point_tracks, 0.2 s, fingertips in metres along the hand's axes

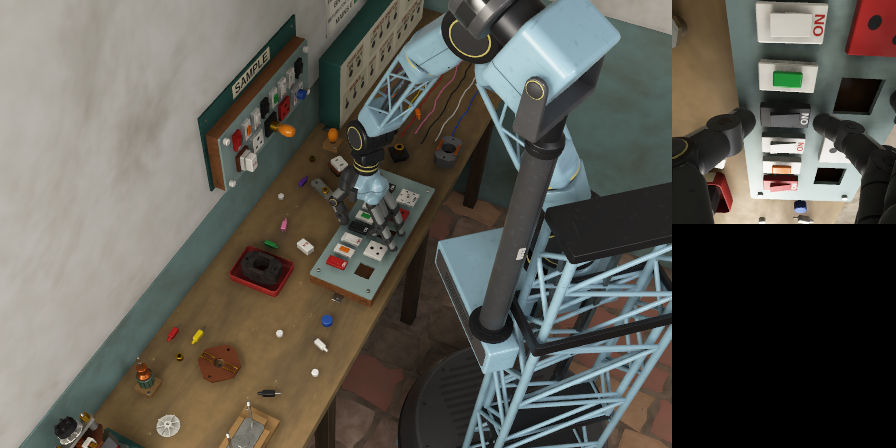R 56 -2 1931, -7 73 68, 89 36 -29, 54, tips 0 -39 176, 30 101 173, 0 38 178, -30 106 172. Camera 2347, 1 -64 -77
0: (362.2, 185.5, 1.849)
1: (344.4, 217.1, 1.941)
2: (371.1, 227.7, 1.920)
3 thumb: (0.000, -0.039, 0.176)
4 index: (0.030, 0.101, 0.173)
5 middle: (0.000, 0.038, 0.178)
6 ring: (-0.030, 0.106, 0.172)

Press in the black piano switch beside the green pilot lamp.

0: (361.4, 181.5, 1.839)
1: (343.4, 213.3, 1.932)
2: (370.6, 224.1, 1.911)
3 thumb: (0.000, -0.040, 0.176)
4 index: (0.030, 0.120, 0.161)
6 ring: (-0.030, 0.123, 0.159)
